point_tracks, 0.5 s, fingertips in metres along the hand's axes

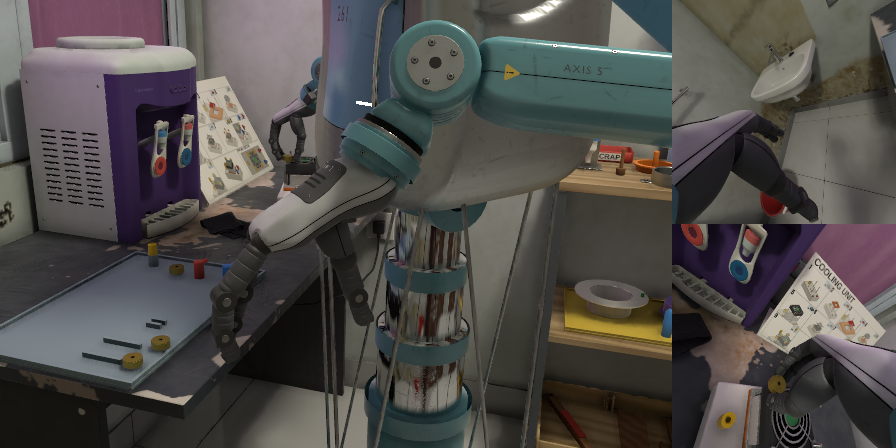R -110 -159 1532, -1 95 30, -85 -17 49, 26, tips 15 26 124, 24 67 125, 6 67 125. L -31 81 533, -2 95 31, 90 -12 41, 96, tips 15 12 123, 21 -106 124, 4 -106 125. Base. Camera 1163, 2 -95 -31
0: (286.9, 101.7, 1.495)
1: (295.7, 155.3, 1.520)
2: (279.3, 153.0, 1.543)
3 thumb: (0.015, 0.026, 0.124)
4 index: (0.024, 0.067, 0.125)
5 middle: (0.006, 0.067, 0.125)
10: (297.0, 178.7, 0.497)
11: (360.8, 311.4, 0.557)
12: (226.8, 337.2, 0.509)
13 thumb: (0.015, 0.012, 0.123)
14 index: (0.021, -0.106, 0.124)
15 middle: (0.004, -0.106, 0.125)
base: (0.000, 0.000, 0.000)

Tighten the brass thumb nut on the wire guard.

0: (287.2, 101.5, 1.497)
1: (297.2, 153.5, 1.538)
2: (277.5, 154.1, 1.529)
10: (296.6, 178.9, 0.497)
11: (360.4, 311.6, 0.557)
12: (226.5, 337.4, 0.509)
